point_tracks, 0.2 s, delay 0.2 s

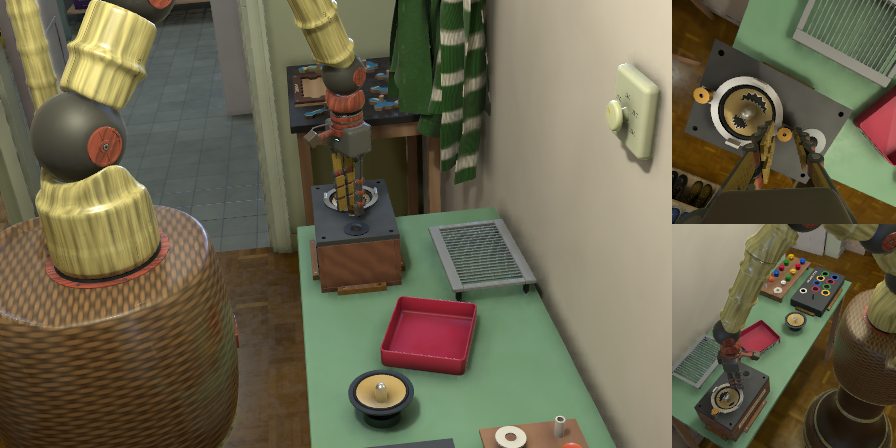R 34 -44 1670, 7 86 50, 55 39 -74, 31. Base. Camera 956, -7 -86 -50
0: (347.9, 148.5, 1.610)
1: (344.7, 197.1, 1.689)
2: (358.7, 206.2, 1.651)
base: (0.000, 0.000, 0.000)

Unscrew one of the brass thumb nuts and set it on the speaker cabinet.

0: (348.4, 148.3, 1.609)
1: (355.6, 195.7, 1.690)
2: (348.5, 207.5, 1.648)
